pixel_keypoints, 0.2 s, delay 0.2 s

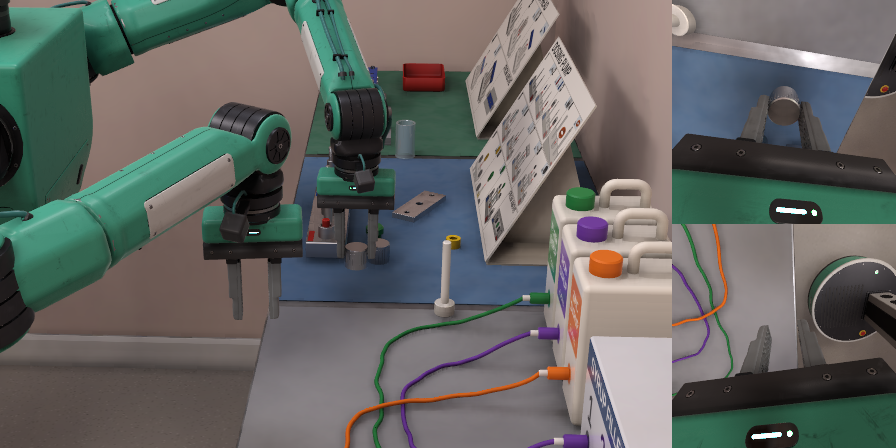R -93 97 1294, 1 91 41, -100 3 -4, 31. L 30 37 1643, 1 92 40, -100 -2 7, 34. Base. Camera 760, 0 -92 -40

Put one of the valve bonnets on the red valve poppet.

R416481500 L499358545485467543512468545 B500500500
